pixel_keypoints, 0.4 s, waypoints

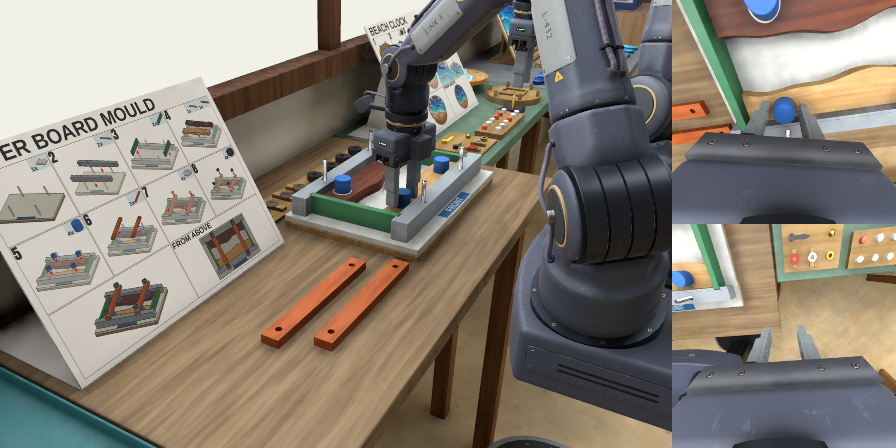R 380 -297 1308, 0 89 45, 50 -39 77, 36. L 114 -50 1100, 0 89 45, 71 -32 63, 42. Base. Camera 515, 0 -89 -45

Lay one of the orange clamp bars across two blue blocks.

L569350497576443495555456499 B500500500
